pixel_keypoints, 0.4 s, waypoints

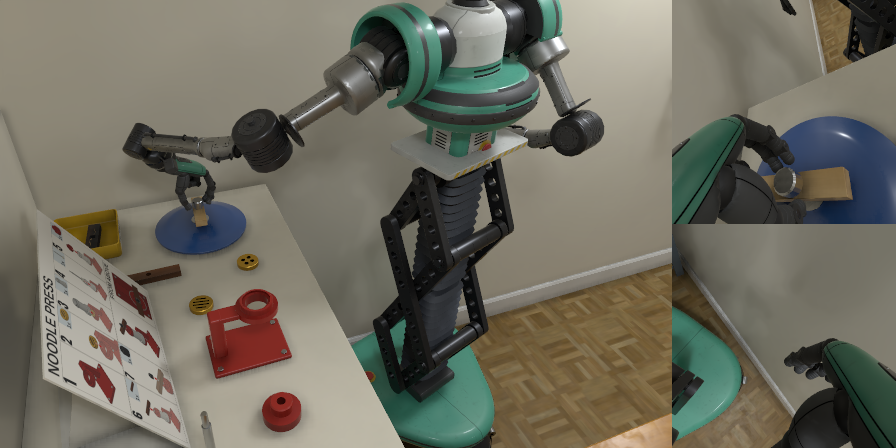R 345 -94 1672, 26 93 27, -59 -6 80, 96, tips 15 -12 123, 21 106 124, 4 106 125, -13 107 122, -28 104 102. L -346 -55 1355, -1 82 57, -75 38 -55, 35, tips 15 -21 124, 24 -72 125, 6 -71 125, -10 -40 61, -21 -40 56. Base. Camera 1711, 1 -81 -58

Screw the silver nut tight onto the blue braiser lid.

R602397500 L354402498360476491364456506t500500500i500500500m500500500r500500505l500500503 B500500500
